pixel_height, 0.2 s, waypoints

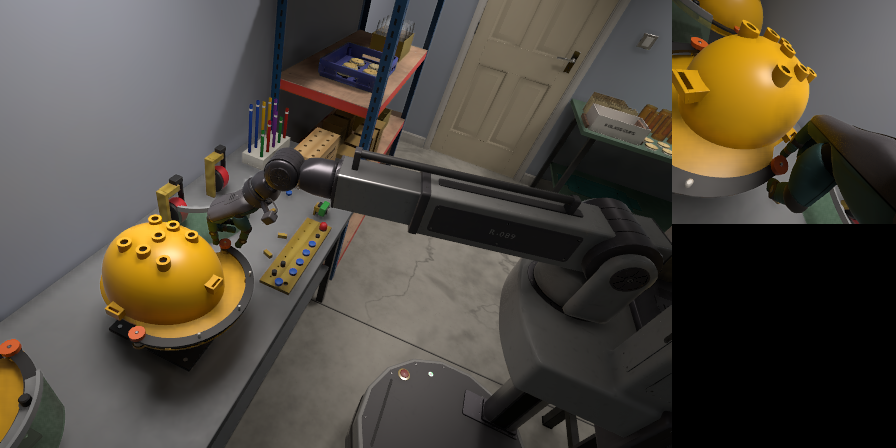R -133 600 590, 1 100 1, -100 1 1, 15, tips 15 23 122, 15 71 123, 6 36 87, -8 31 78, -18 32 70. Base. Camera 782, 12 65 75, 98 -18 0

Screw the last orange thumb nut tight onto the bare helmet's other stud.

R225240183499448500499t500501500i499500500m500501500r500500500l500500501 B500500500
